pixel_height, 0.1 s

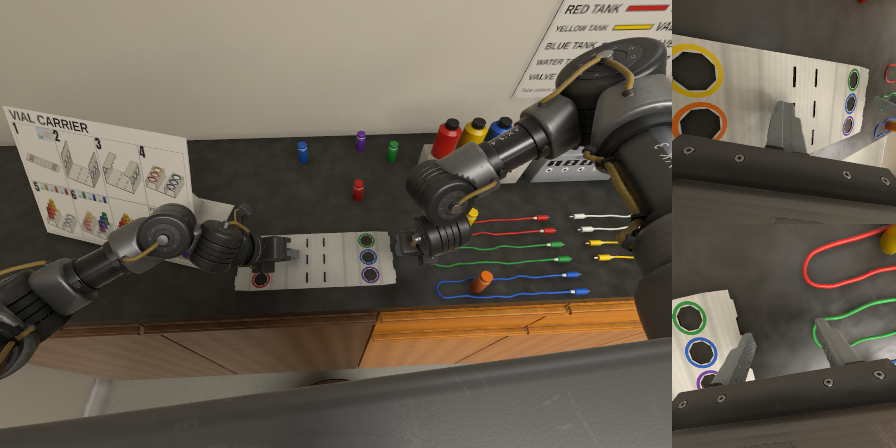R 188 613 340, 7 94 35, 100 -9 4, 72. L -100 619 331, 53 78 34, 85 -50 -17, 0. Base. Head -7 56. Camera 643, 0 83 56, 100 0 0

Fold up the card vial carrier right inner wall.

R414251018 L293256007 B500500500
